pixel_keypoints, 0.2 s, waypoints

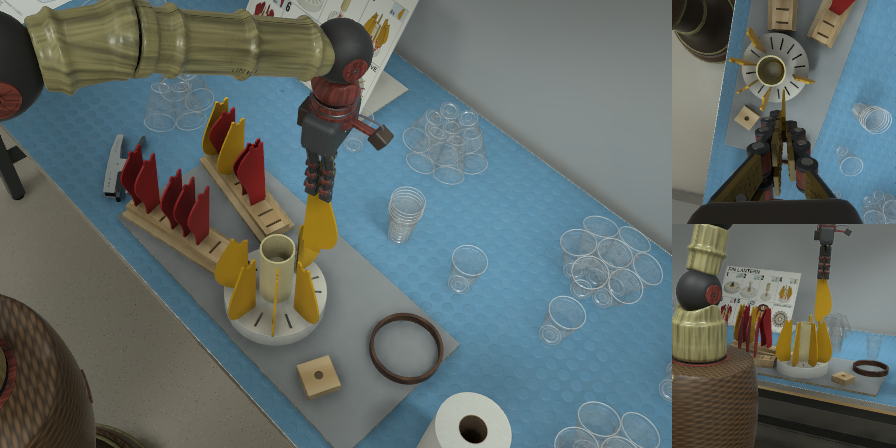R -23 -61 1116, -11 58 81, 46 -69 56, 3. Base. Camera 2096, 9 -58 -81

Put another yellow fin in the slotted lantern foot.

R494411551487486547489474545 B500500500
